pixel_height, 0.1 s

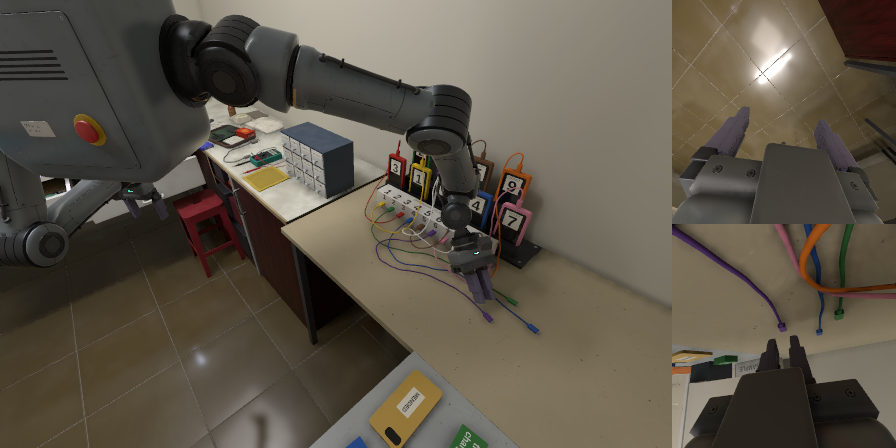R 329 623 480, 25 71 -66, 93 1 36, 18. L -662 587 840, 0 100 0, 98 0 -19, 94. Base. Camera 672, -3 62 78, 100 5 0

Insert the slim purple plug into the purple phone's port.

R486304033500501500500 L149213085
